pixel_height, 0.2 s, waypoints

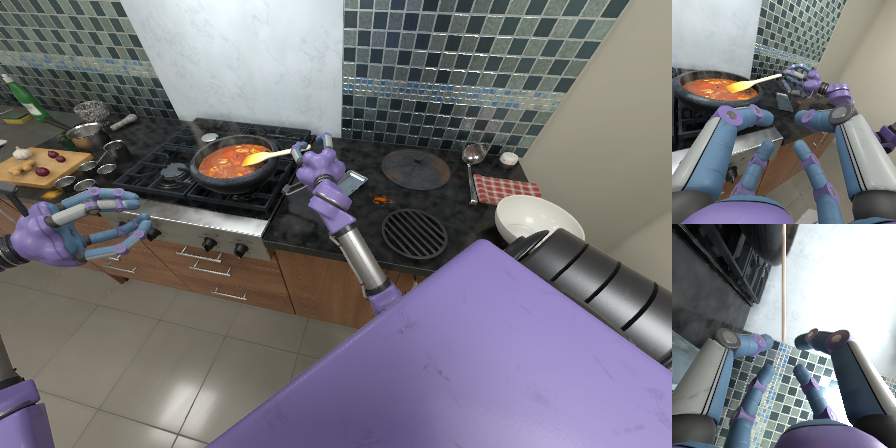R -65 419 670, -19 8 98, 43 -89 15, 50, tips 0 -35 179, 34 0 179, 0 34 179, -34 0 179. L -449 391 373, 77 13 62, 38 -88 -29, 50, tips 0 35 179, 34 0 179, 0 -34 179, -34 0 179. Camera 604, 0 76 66, 100 0 0

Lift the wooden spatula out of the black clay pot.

R312149183500500500501t500500500i501500500m500501500r499500500 L135212214500500500499t500500500i500500500m500500500r500500500
